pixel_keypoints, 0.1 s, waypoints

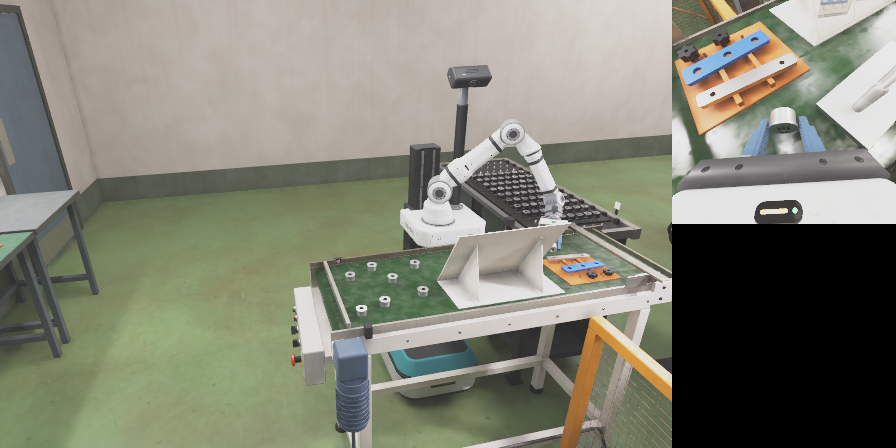R 937 98 1940, -20 92 -34, -94 -9 32, 42. Base. Camera 932, -3 -91 -41

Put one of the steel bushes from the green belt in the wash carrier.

R717484491720524494709522493 B500500500
